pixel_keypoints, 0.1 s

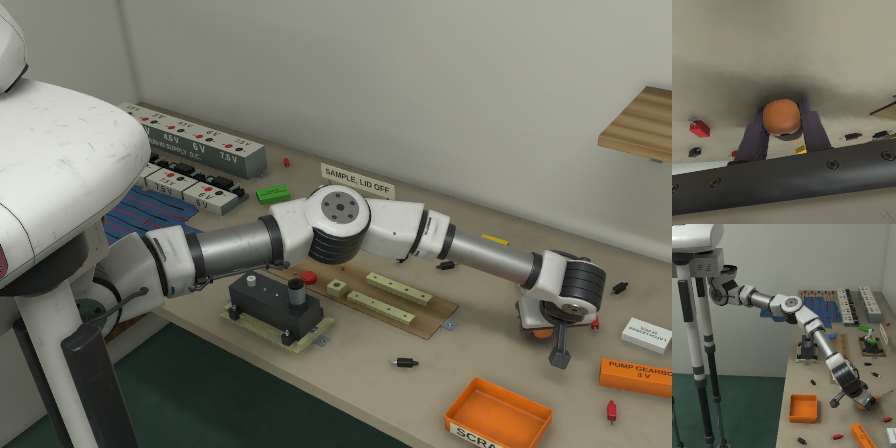R 346 174 1299, -1 37 93, -100 8 -4, 31. Camera 892, -6 -84 -55

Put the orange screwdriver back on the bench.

R721622500722648500680654500
